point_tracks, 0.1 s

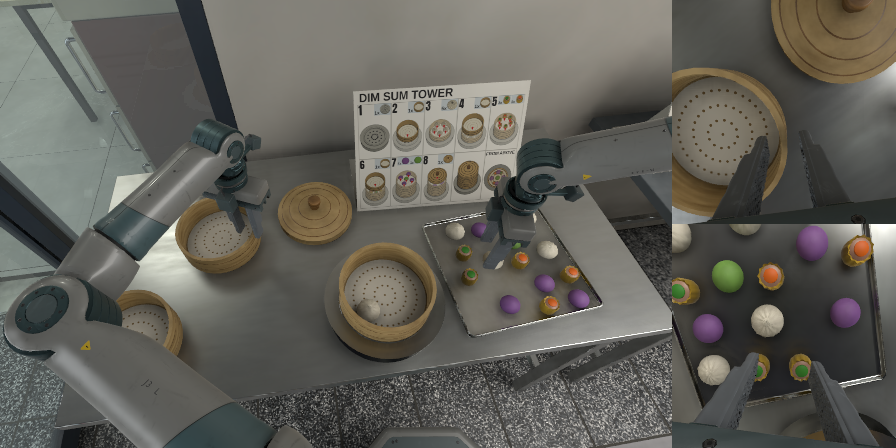R 331 57 816, 1 58 82, -14 81 -57, 57. L -197 11 856, 1 57 82, 95 25 -19, 34. Base. Camera 802, -1 -57 -82
0: (508.3, 216.7, 0.718)
1: (486.3, 234.8, 0.838)
2: (489.4, 265.0, 0.794)
10: (236.1, 194.5, 0.757)
11: (259.2, 230.9, 0.850)
12: (237.5, 224.9, 0.861)
base: (0.000, 0.000, 0.000)

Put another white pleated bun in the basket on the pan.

0: (520.0, 216.4, 0.753)
1: (499.4, 233.9, 0.873)
2: (499.6, 262.3, 0.830)
